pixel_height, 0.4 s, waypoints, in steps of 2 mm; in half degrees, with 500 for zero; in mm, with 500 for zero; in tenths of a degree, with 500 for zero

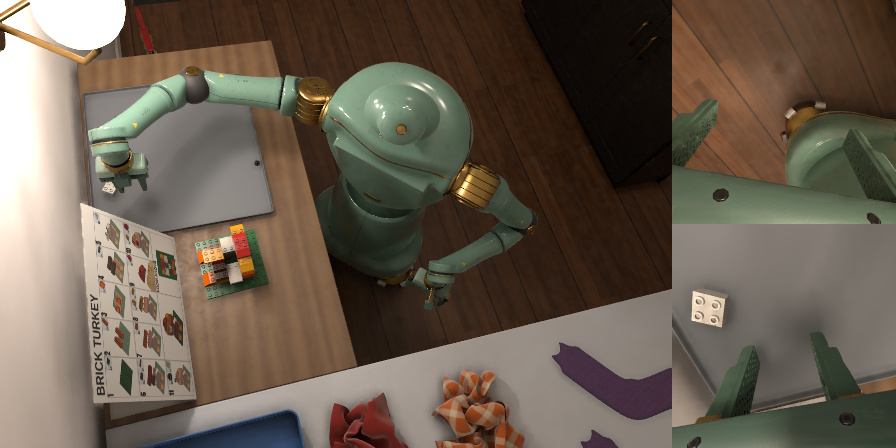R -397 1242 656, 1 100 0, 98 -1 18, 46. L 462 1628 516, 0 100 -1, -87 0 50, 110. Base. Camera 2122, 10 90 42, 99 -11 0

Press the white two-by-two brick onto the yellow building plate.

R106180428500555501500 L422292247 B500500500
